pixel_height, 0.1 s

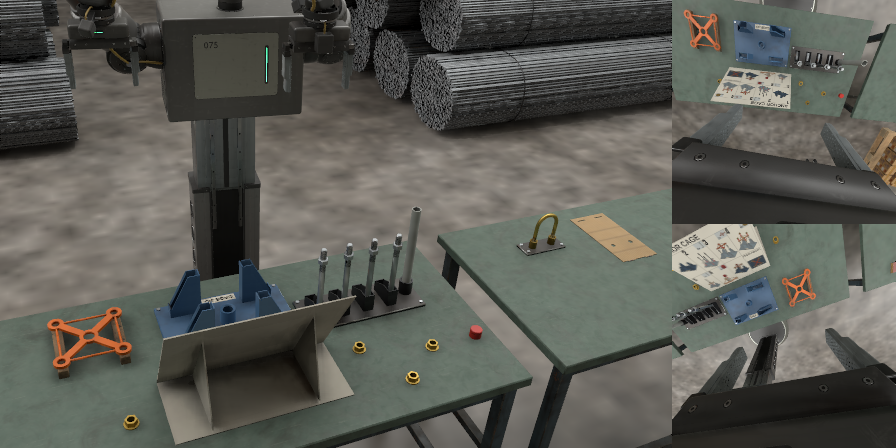R -432 558 1367, 0 100 0, -96 0 -29, 110. L -4 531 1355, 0 100 0, 96 0 29, 110. Base. Camera 1230, 4 54 84, 100 -7 0

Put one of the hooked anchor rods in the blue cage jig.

R104080672500500500500 L316083699 B509500439
